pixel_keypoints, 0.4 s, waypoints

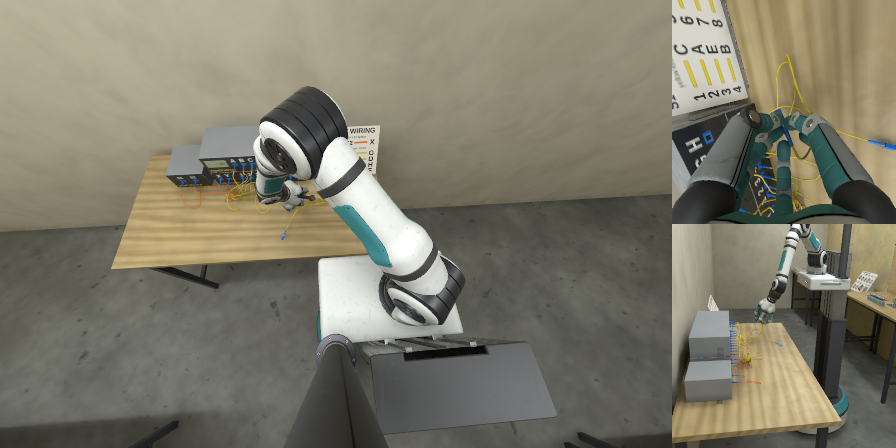R -152 -113 937, 23 -4 97, -87 45 23, 30, tips 0 -13 146, 9 0 146, 16 22 141, -16 22 141, -9 0 146. Base. Camera 950, 0 -41 -91

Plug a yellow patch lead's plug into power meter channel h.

R451444506463436506458446504t500503499i487500493m500500500r500500500l512500493 B500500500
